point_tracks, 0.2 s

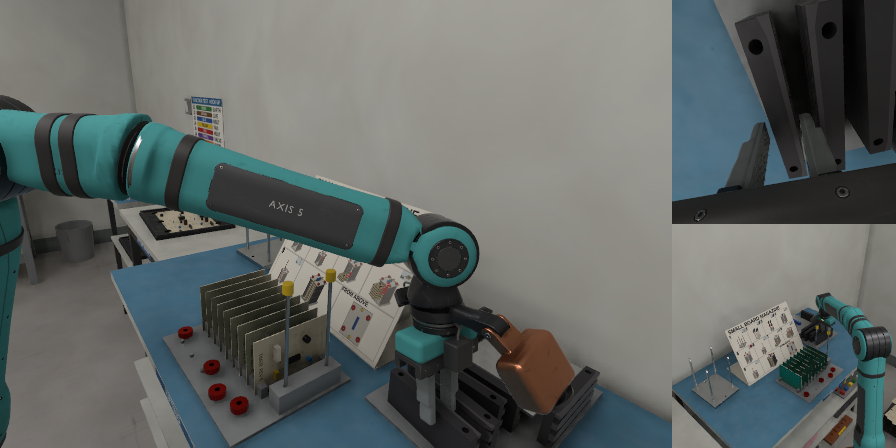R 140 252 523, 6 98 18, 83 -15 54, 30. Base. Camera 463, 4 -95 -32
0: (436.0, 324.5, 0.501)
1: (424.2, 413.4, 0.509)
2: (449.1, 398.7, 0.536)
base: (0.000, 0.000, 0.000)

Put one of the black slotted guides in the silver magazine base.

0: (436.0, 324.8, 0.501)
1: (429.4, 410.6, 0.515)
2: (444.3, 401.7, 0.531)
